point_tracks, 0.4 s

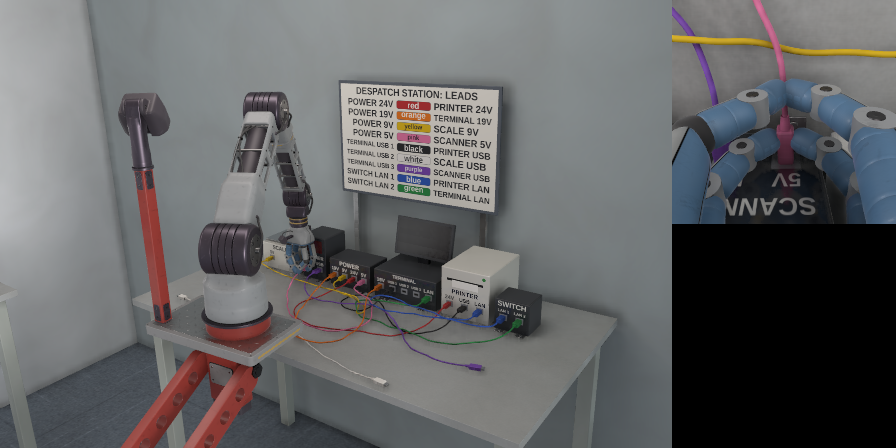R -113 145 2177, 4 95 31, -79 -16 59, 0, tips 19 -4 145, 18 6 146, -18 11 147, -18 -10 147. Base. Camera 1661, -4 -95 -31
0: (298.3, 232.7, 2.140)
1: (302.9, 267.7, 2.171)
2: (298.2, 266.5, 2.183)
3: (0.019, -0.004, 0.145)
4: (0.018, 0.006, 0.146)
5: (-0.018, 0.011, 0.147)
6: (-0.018, -0.010, 0.147)
base: (0.000, 0.000, 0.000)

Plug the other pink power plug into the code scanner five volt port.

0: (298.2, 232.5, 2.140)
1: (304.5, 267.8, 2.168)
2: (296.7, 265.8, 2.188)
3: (0.019, -0.016, 0.146)
4: (0.018, 0.016, 0.146)
5: (-0.018, 0.016, 0.146)
6: (-0.018, -0.016, 0.146)
